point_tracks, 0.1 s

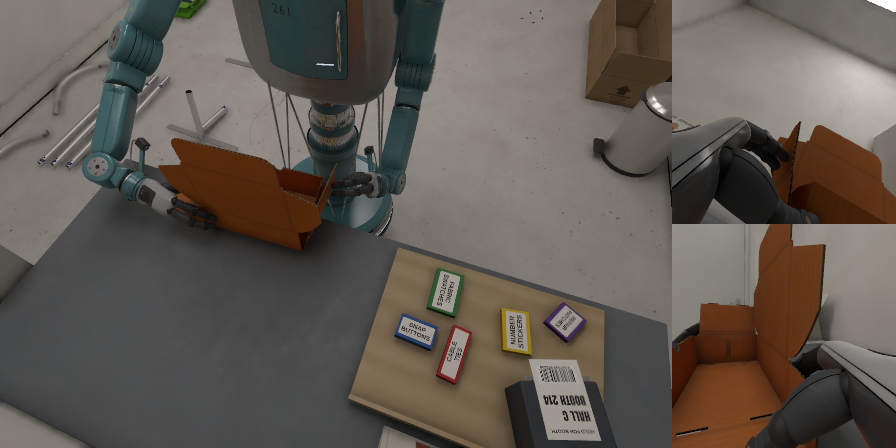R -296 -36 867, 76 21 61, 46 49 -74, 96, tips 23 -10 122, 20 100 125, 4 106 125. L -10 -81 839, -94 16 -31, -33 -15 93, 64, tips 17 -7 125, 21 -86 125, 4 -86 125. Base. Camera 1499, -3 -53 -85
0: (148.1, 193.7, 0.794)
1: (199.2, 196.1, 0.910)
2: (210.0, 219.6, 0.824)
3: (0.023, -0.010, 0.122)
4: (0.020, 0.100, 0.125)
5: (0.004, 0.106, 0.125)
10: (380.0, 179.3, 0.876)
11: (324.7, 185.0, 0.878)
12: (337.0, 187.3, 0.799)
13: (0.017, -0.007, 0.125)
14: (0.021, -0.086, 0.125)
15: (0.004, -0.086, 0.125)
base: (0.000, 0.000, 0.000)

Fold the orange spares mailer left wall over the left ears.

0: (150.2, 193.8, 0.798)
1: (200.9, 197.8, 0.910)
2: (211.2, 217.7, 0.835)
3: (0.013, -0.007, 0.122)
4: (0.022, 0.091, 0.127)
10: (380.0, 179.5, 0.875)
11: (325.8, 185.7, 0.870)
12: (335.6, 187.2, 0.807)
13: (0.015, -0.012, 0.125)
14: (0.021, -0.083, 0.125)
15: (0.004, -0.084, 0.125)
